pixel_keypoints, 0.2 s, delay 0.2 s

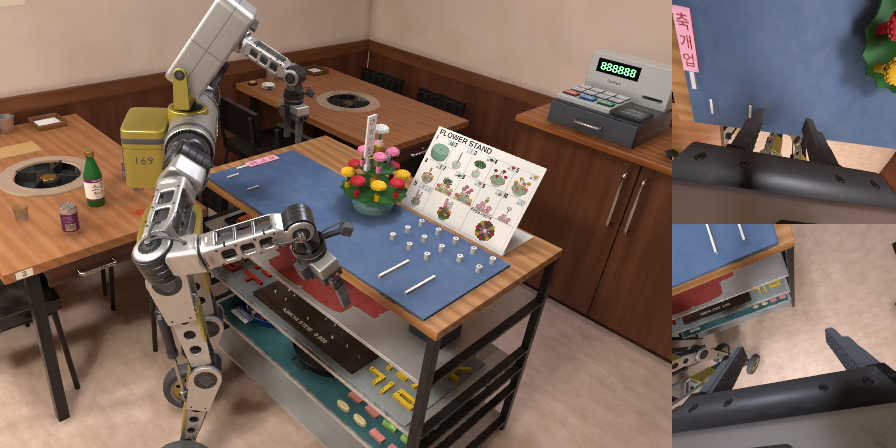R -16 138 1307, 27 67 69, 60 45 -67, 110. L -147 -296 2015, -7 86 51, 63 43 -64, 54. Base. Camera 1000, 7 -86 -51

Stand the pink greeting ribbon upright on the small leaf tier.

R476540500475570500510616500 L449324548454377548442367546 B500500500
